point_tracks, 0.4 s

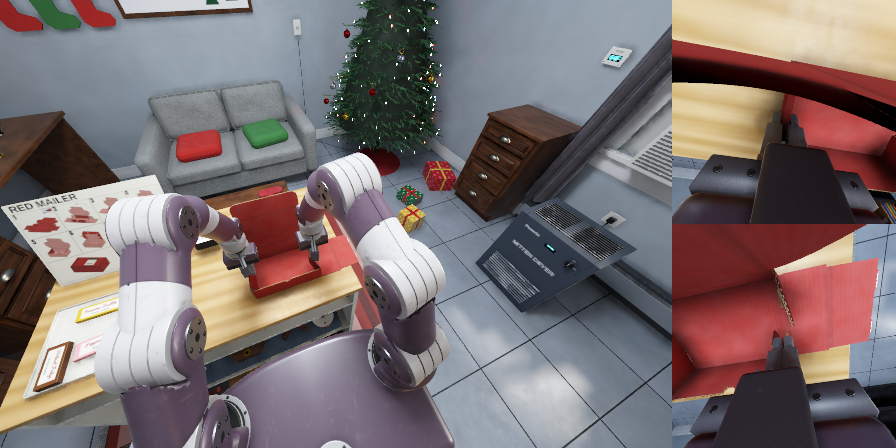R -81 100 798, -4 59 81, 93 -27 24, 3. L -296 162 770, -2 65 76, 93 -26 25, 11. Base. Head -21 49. Camera 1546, 0 -65 -76
0: (310.6, 232.4, 0.701)
1: (309.1, 252.2, 0.795)
2: (315.4, 250.2, 0.800)
10: (238.2, 250.8, 0.679)
11: (253.5, 268.8, 0.774)
12: (244.1, 271.6, 0.767)
base: (0.000, 0.000, 0.000)
head: (-0.364, 0.862)

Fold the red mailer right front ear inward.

0: (316.1, 235.9, 0.711)
1: (306.1, 251.9, 0.809)
2: (324.7, 246.1, 0.826)
10: (238.7, 252.4, 0.685)
11: (252.4, 270.7, 0.778)
12: (246.0, 272.7, 0.773)
